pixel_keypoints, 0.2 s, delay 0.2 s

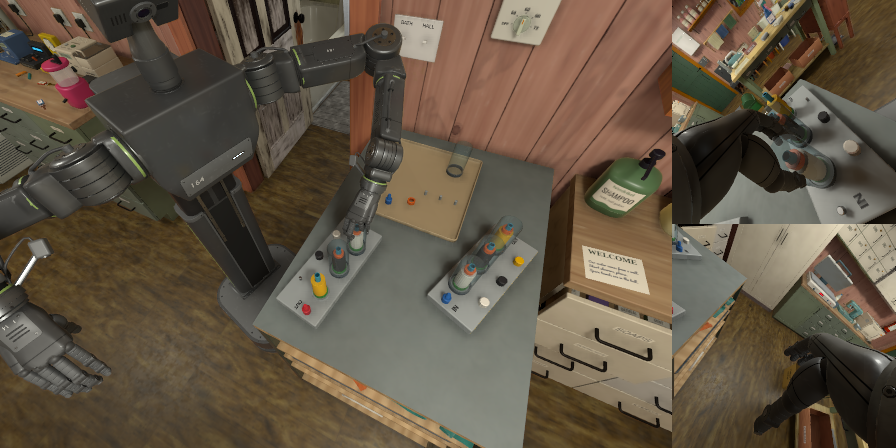R -383 195 466, 4 58 82, 75 53 -41, 81, tips 13 -10 103, 18 89 104, 3 90 105, -11 90 102, -24 88 86. L 54 6 793, 4 57 82, 54 -70 46, 48, tips 13 -8 105, 21 -69 105, 6 -70 105, -8 -34 50, -18 -33 46. Base. Camera 1651, -4 -58 -81

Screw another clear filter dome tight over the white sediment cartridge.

R184652500240654500268722500t500500500 L520459503529497490511509515t504453483i497526494m499525492r500499497l500499498 B500500500
